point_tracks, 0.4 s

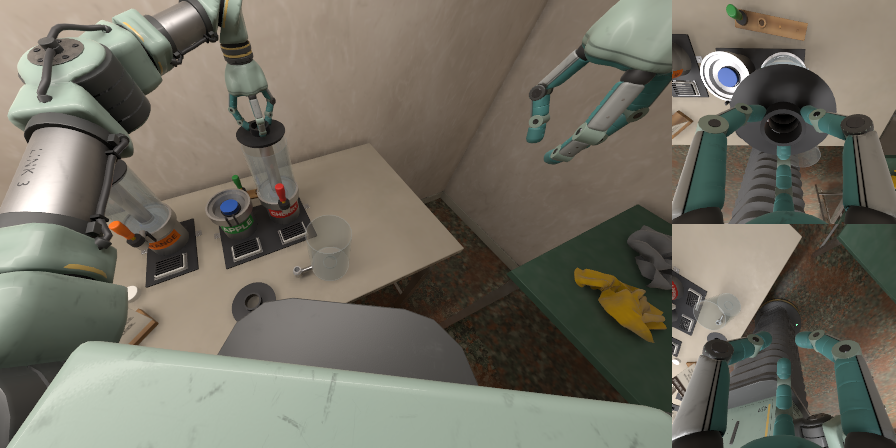R 286 -105 290, 0 59 81, 50 70 -51, 32, tips 0 -24 147, 21 12 146, -21 12 146. L -205 -263 600, 0 59 81, 58 -66 48, 46, tips 0 29 146, 27 -16 146, -27 -16 146. Base. Camera 1526, 0 -59 -81
0: (668.1, 19.0, 0.192)
1: (537.0, 131.8, 0.303)
2: (577.1, 152.7, 0.277)
3: (0.000, -0.024, 0.147)
4: (0.021, 0.012, 0.146)
5: (-0.021, 0.012, 0.146)
10: (243.4, 74.2, 0.503)
11: (267.2, 119.3, 0.616)
12: (249.0, 130.3, 0.584)
13: (0.000, 0.029, 0.146)
14: (0.027, -0.016, 0.146)
15: (-0.027, -0.016, 0.146)
base: (0.000, 0.000, 0.000)

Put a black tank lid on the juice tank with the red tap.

0: (668.0, 19.1, 0.193)
1: (537.2, 131.8, 0.303)
2: (577.3, 152.6, 0.277)
4: (0.021, 0.012, 0.147)
5: (-0.020, 0.013, 0.146)
10: (244.3, 83.1, 0.514)
11: (266.5, 125.8, 0.624)
12: (253.0, 135.0, 0.602)
13: (0.000, 0.014, 0.140)
14: (0.006, -0.004, 0.137)
15: (-0.008, -0.004, 0.137)
